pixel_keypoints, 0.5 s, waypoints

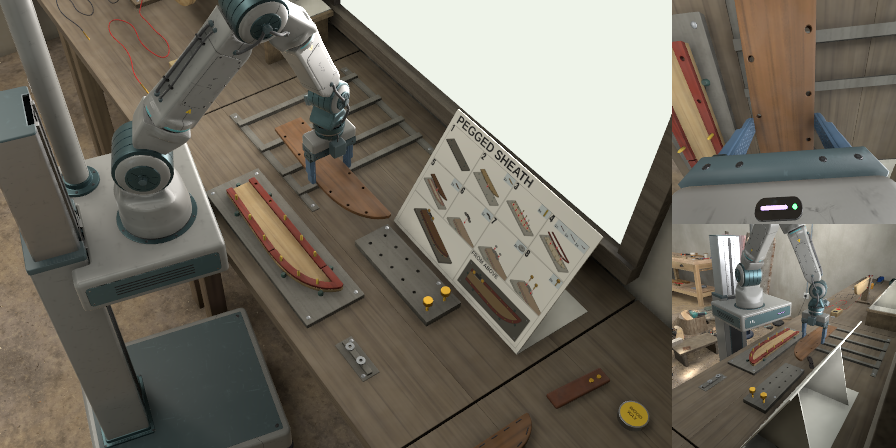R -14 -124 1860, 0 66 76, 84 -41 35, 84. Base. Camera 2190, -1 -66 -75

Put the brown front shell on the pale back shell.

R489417457472488459508462458 B500500500
